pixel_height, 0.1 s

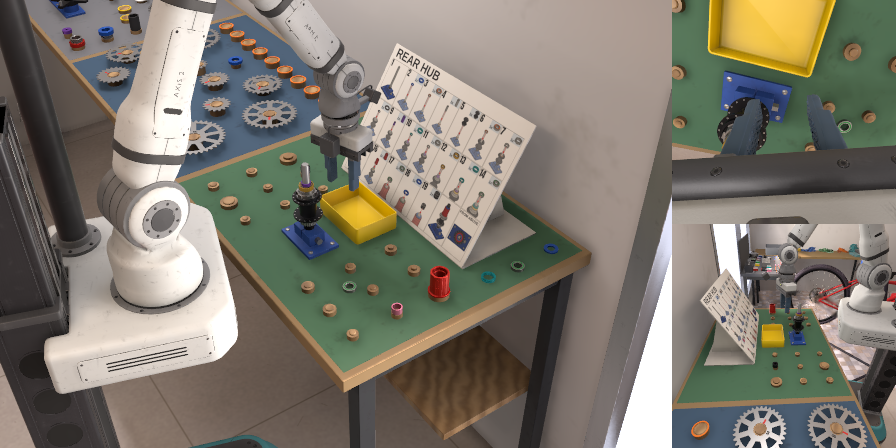R -14 878 1276, 1 100 2, 79 1 -62, 41. Camera 1023, -2 61 79, 100 3 0

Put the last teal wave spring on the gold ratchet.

R368190130503492498500
